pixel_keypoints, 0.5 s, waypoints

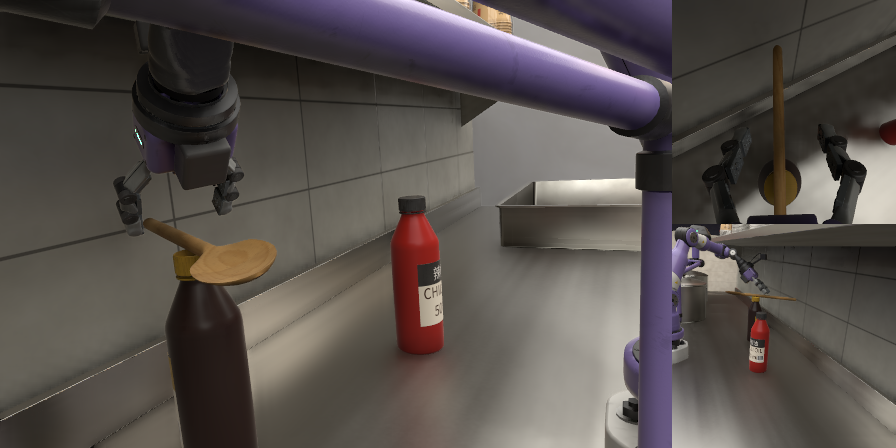R -136 -10 428, -28 58 76, 83 -24 50, 65. Camera 1126, -8 -98 -16

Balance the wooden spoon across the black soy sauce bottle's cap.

R436279537357458521461424537
